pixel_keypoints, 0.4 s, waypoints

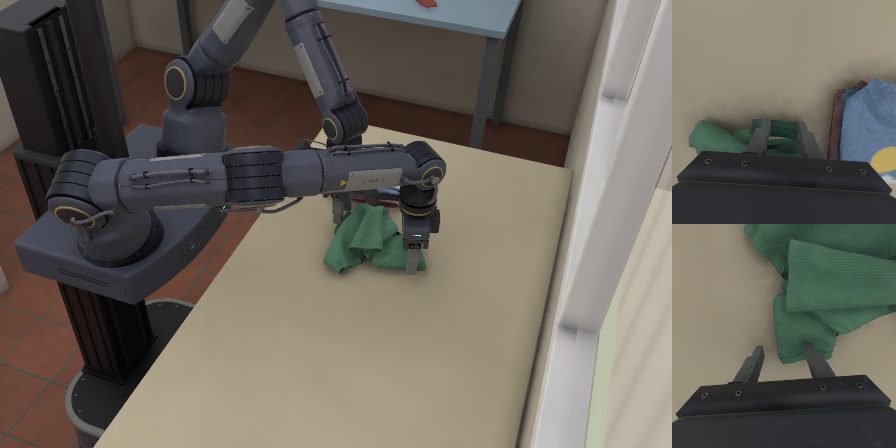R 148 65 1403, -2 76 66, 5 -65 75, 57. L 13 -26 1504, -2 76 65, 37 -60 71, 37. Base. Camera 996, 2 -76 -65

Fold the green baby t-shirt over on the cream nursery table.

R578486507573576507572535506 L508421506511477506501500506 B500500500
